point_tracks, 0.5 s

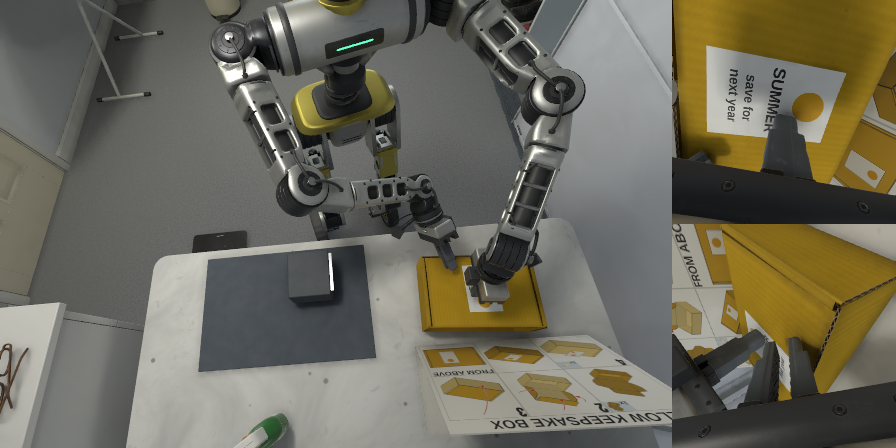R 281 98 816, 45 87 20, -20 -12 97, 11. L 333 161 788, 8 53 85, -3 85 -52, 0. Base. Camera 910, -8 -40 -91
0: (430.1, 220.3, 0.793)
1: (452.6, 264.4, 0.801)
2: (445.8, 261.4, 0.832)
10: (491.1, 270.2, 0.686)
11: (476.0, 294.7, 0.783)
12: (474.3, 286.6, 0.793)
base: (0.000, 0.000, 0.000)

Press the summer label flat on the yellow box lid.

0: (430.0, 222.0, 0.797)
1: (452.3, 265.9, 0.806)
2: (445.1, 262.6, 0.838)
10: (487.8, 245.9, 0.705)
11: (473.2, 272.2, 0.802)
12: (471.6, 264.5, 0.813)
